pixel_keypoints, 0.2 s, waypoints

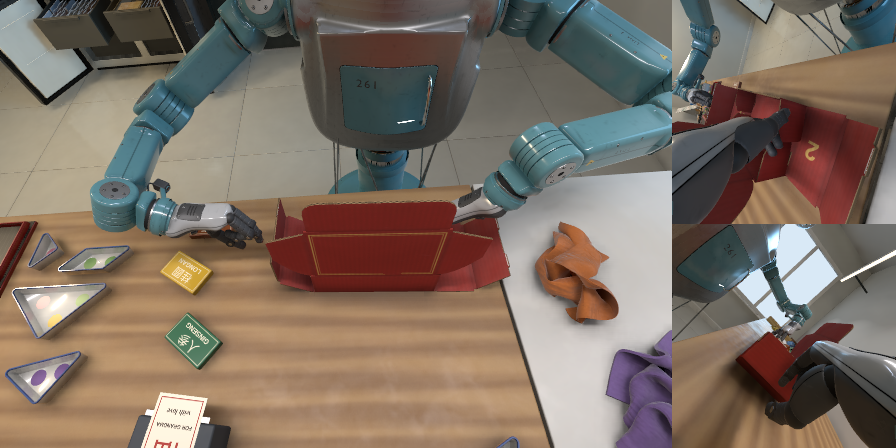R -166 32 651, 53 53 66, 85 -27 -46, 16, tips 15 25 124, 15 68 126, 6 44 74. L 227 49 630, 16 82 54, 91 9 -41, 0, tips 64 -96 80, 23 -81 105, 5 -84 111. Base. Camera 633, -7 -53 -84

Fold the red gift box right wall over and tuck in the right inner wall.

R371481532411536529427528525t500500500i500500500m500500500 L623457512628541511616539511t500500500i500499501m500499501 B500500500
